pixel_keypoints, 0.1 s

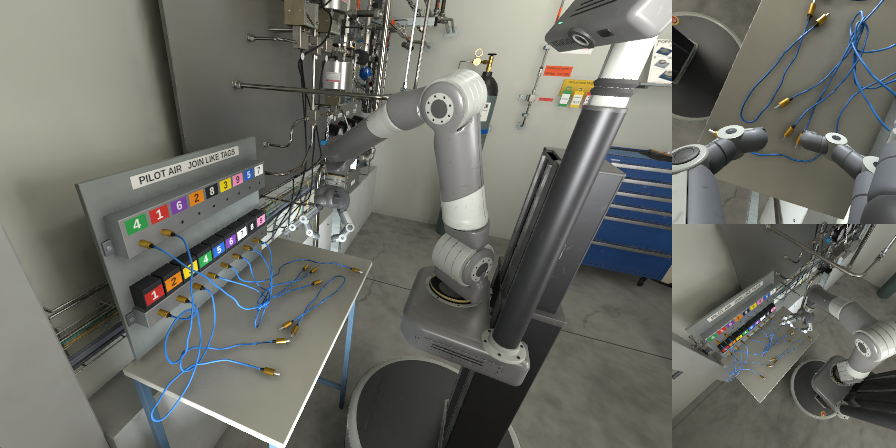R -35 50 962, -17 98 12, -98 -16 -10, 35, tips 0 -30 158, 30 124 157, 0 28 160, -30 125 157. Camera 1353, 6 -89 -45

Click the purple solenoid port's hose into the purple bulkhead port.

R492478508494533522478527531t500500500i500500500m500500500r500500500
